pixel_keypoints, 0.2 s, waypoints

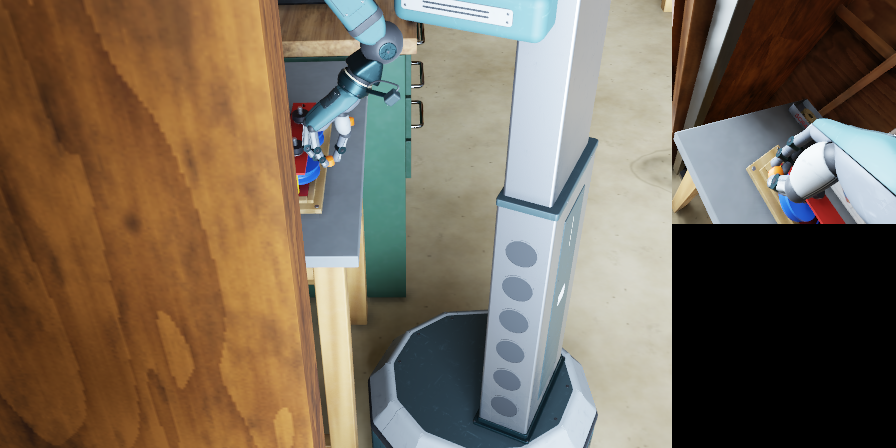R -14 -126 1541, 6 77 63, -97 21 -16, 9, tips 16 33 124, 24 56 126, 7 57 125. Base. Camera 1847, -6 -77 -63

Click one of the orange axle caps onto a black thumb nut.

R471289511481372509470374511t503523491i497487495m499488494 B500500500
